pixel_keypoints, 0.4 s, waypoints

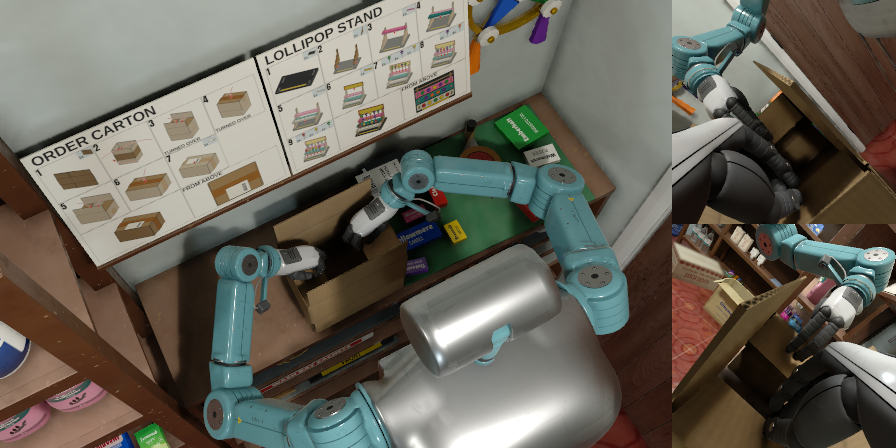R 63 39 1603, -8 48 87, -89 36 -28, 8, tips 16 37 124, 21 60 125, 4 60 125. L -55 107 1575, 18 36 92, -88 48 -2, 3, tips 16 -42 122, 21 -59 125, 4 -60 125. Base. Camera 1648, -5 -43 -90

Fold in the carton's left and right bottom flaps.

R524495509541518509525531514t499489502i500501500m500500500 L470545515459588506475578513t499518504i500499500m500499500 B500500500
